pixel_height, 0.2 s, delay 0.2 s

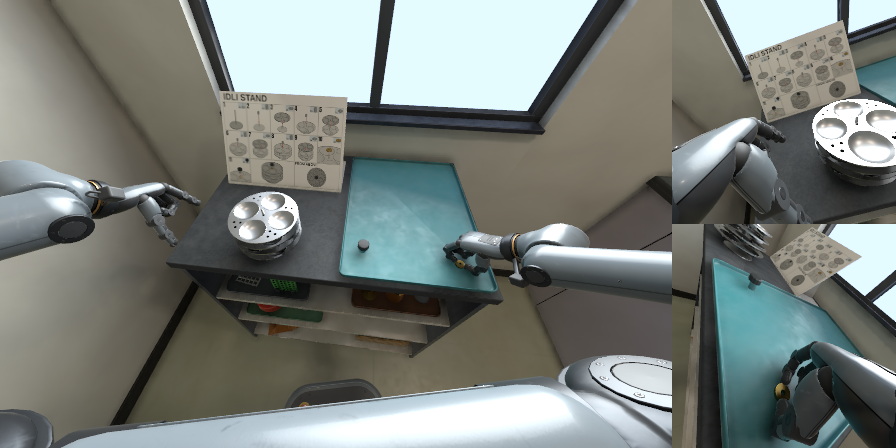R 341 544 314, -1 100 1, -61 -1 80, 10, tips 18 26 106, 25 61 107, 6 44 72, -13 40 64. L -353 390 338, 31 95 0, 7 -2 -100, 70, tips 17 13 121, 29 -105 124, 6 -43 74, -13 -40 67. Base. Head -5 50. Camera 546, 0 77 64, 100 0 0

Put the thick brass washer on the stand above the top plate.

R459263000500500500497t500501500i500497500m500500495r500500495 L181219156500500500501t500501500i500500501m500500500r500500499
